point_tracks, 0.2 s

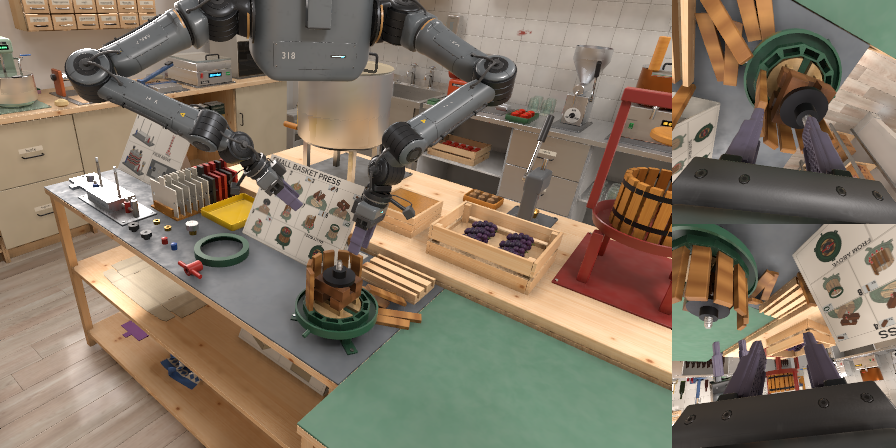R -110 -63 1231, 64 59 49, -23 -46 86, 46. L 58 54 1175, -29 87 39, -44 24 -86, 48. Base. Camera 817, 5 -89 -46
0: (260.9, 170.2, 1.172)
1: (295.4, 204.5, 1.203)
2: (291.7, 194.2, 1.259)
10: (373.3, 202.4, 1.128)
11: (352.5, 248.3, 1.146)
12: (363.1, 240.8, 1.204)
base: (0.000, 0.000, 0.000)

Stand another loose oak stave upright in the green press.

0: (260.8, 170.3, 1.172)
1: (295.4, 204.5, 1.202)
2: (291.7, 194.3, 1.259)
10: (395.3, 207.6, 1.161)
11: (374.1, 252.1, 1.174)
12: (376.7, 242.6, 1.237)
